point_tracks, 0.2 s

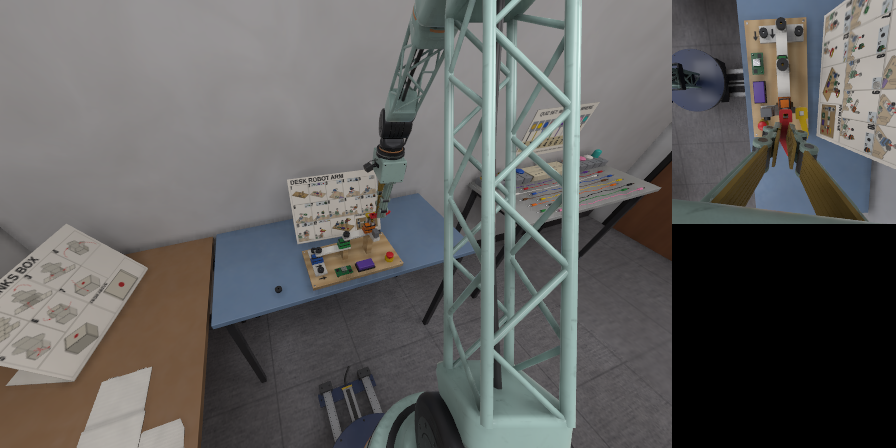R 177 -50 952, 0 75 66, -13 -66 74, 12. Base. Camera 826, 0 -75 -66
0: (384.0, 184.4, 0.873)
1: (381.0, 212.9, 0.941)
2: (378.8, 207.9, 0.964)
base: (0.000, 0.000, 0.000)

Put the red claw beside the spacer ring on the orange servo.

0: (383.8, 185.5, 0.876)
1: (380.7, 212.9, 0.948)
2: (379.3, 209.8, 0.963)
